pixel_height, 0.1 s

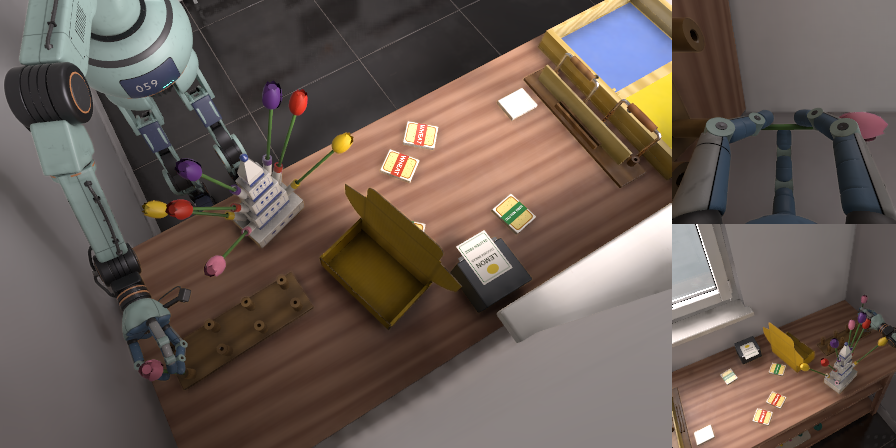R -346 874 39, 55 0 -83, -42 -86 -28, 20, tips 0 -22 146, 19 11 147, -9 5 145. Base. Camera 1007, -3 93 36, 100 3 0

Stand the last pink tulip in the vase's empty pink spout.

R168369134500500500496t500500500i500500500m505497497
